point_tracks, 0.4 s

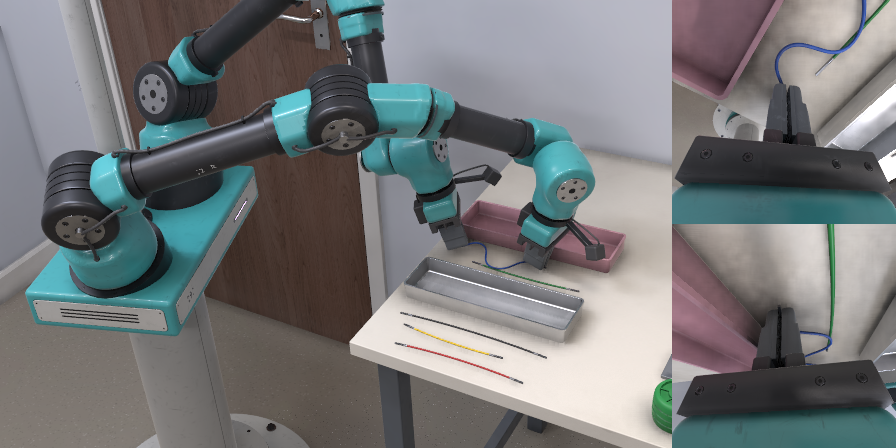R 351 59 1690, -10 73 67, -63 48 -61, 2. L 216 28 1739, 37 82 43, -11 50 -86, 1. Camera 1818, -10 -83 -54
0: (552.7, 205.5, 1.609)
1: (538.4, 253.5, 1.697)
2: (532.1, 259.7, 1.683)
10: (432.9, 182.8, 1.687)
11: (454.8, 241.8, 1.730)
12: (454.8, 235.7, 1.748)

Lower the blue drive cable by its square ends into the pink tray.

0: (552.8, 201.2, 1.605)
1: (538.3, 249.7, 1.692)
2: (532.4, 255.5, 1.679)
10: (432.6, 178.6, 1.683)
11: (454.7, 237.7, 1.726)
12: (454.7, 232.0, 1.743)
